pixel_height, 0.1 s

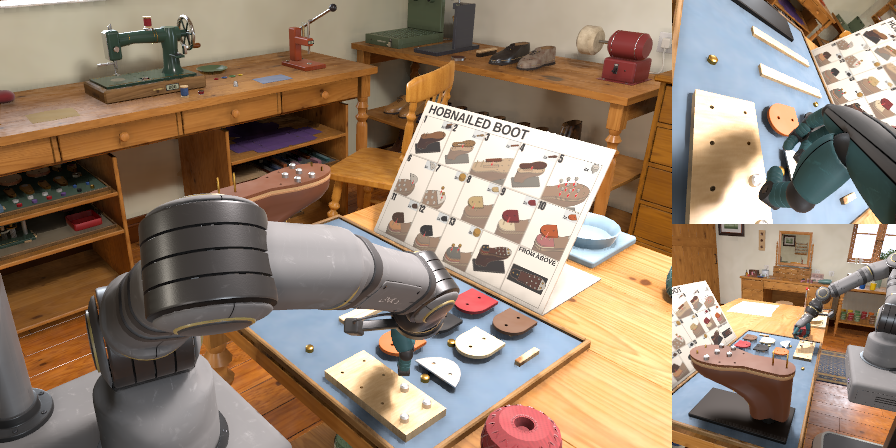R 89 549 701, 0 100 1, 8 -1 100, 13, tips 15 22 91, 14 57 92, 6 37 62. Base. Camera 609, 0 43 90, 100 1 0

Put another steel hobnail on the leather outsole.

R405379038500501500499t500500500i500500500m500499500 B500500500
